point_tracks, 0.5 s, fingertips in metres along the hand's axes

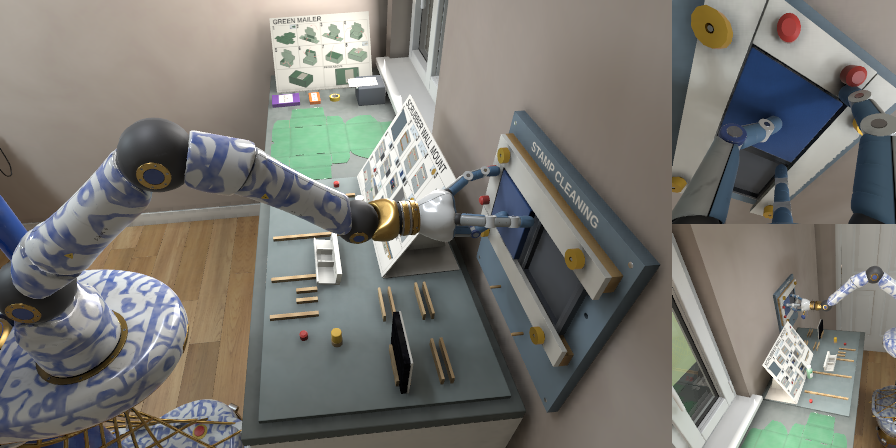R 285 -23 723, 100 -8 4, -3 -74 -67, 93, tips 0 -12 147, 68 34 147, -68 34 149. Base. Camera 801, -4 -74 -67
0: (431.8, 215.1, 0.719)
1: (493.5, 233.7, 0.761)
2: (508.8, 183.4, 0.686)
3 thumb: (0.000, -0.012, 0.147)
4 index: (0.068, 0.034, 0.147)
5 middle: (-0.068, 0.034, 0.149)
base: (0.000, 0.000, 0.000)

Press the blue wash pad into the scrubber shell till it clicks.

0: (434.0, 223.1, 0.733)
1: (500.5, 233.7, 0.764)
2: (506.4, 183.9, 0.687)
3 thumb: (0.000, -0.016, 0.148)
4 index: (0.067, 0.036, 0.147)
5 middle: (-0.067, 0.036, 0.148)
